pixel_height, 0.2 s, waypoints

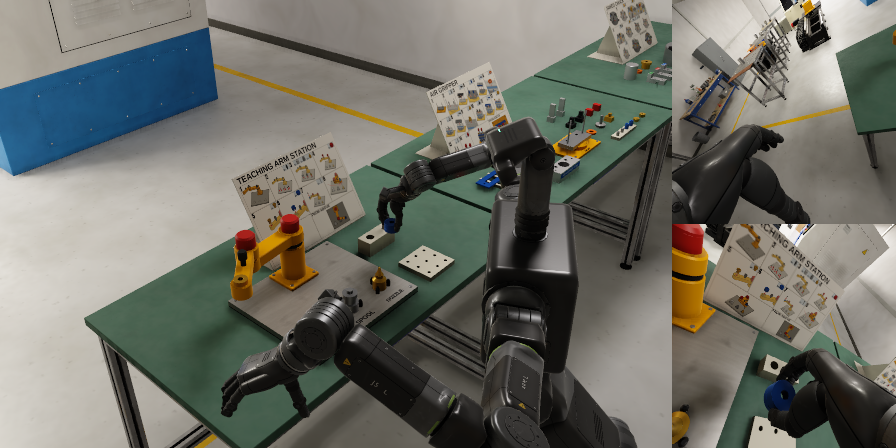R 123 1077 1702, 0 100 0, -54 0 84, 35, tips 15 19 124, 24 69 125, 6 70 125, -10 42 56, -22 42 51. L -137 851 802, 0 100 0, 97 0 -24, 96, tips 15 12 123, 21 -106 124, 4 -106 125, -13 -107 122, -28 -104 102. Base. Camera 1234, -2 53 85, 100 3 0

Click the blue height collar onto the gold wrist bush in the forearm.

R379227173500487500485t503529492i498486496m500486495r500500500l501499501 L268404383 B500500500
